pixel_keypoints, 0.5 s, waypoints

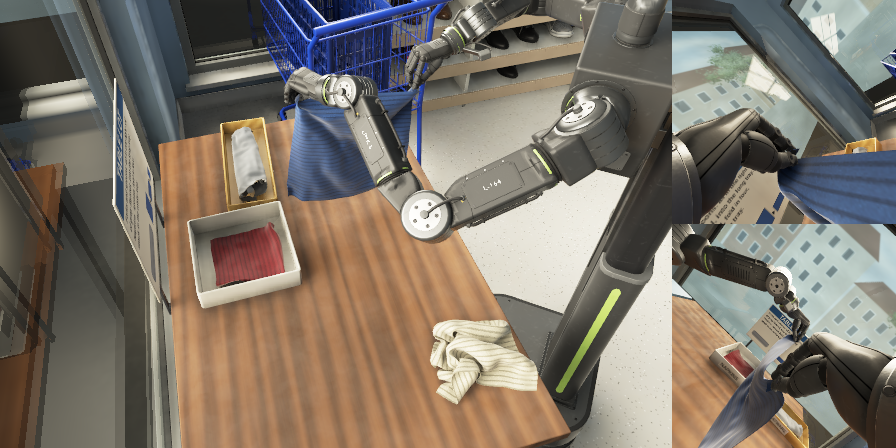R 188 -334 1312, -42 76 50, -79 -3 -61, 0, tips 13 32 105, 19 41 105, 4 39 106, -10 38 103, -23 40 92. L -87 -292 1250, -41 29 87, 64 77 5, 0, tips 14 -32 106, 19 -44 106, 4 -42 107, -11 -38 102, -24 -40 92. Base. Camera 1906, -3 -67 -74

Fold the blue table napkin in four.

R605221501t502526489i497486493m500493496r500501500l500500500 L477266501461314501455304501t501474489i497516493m500509495r500500500l500500500 B500500500
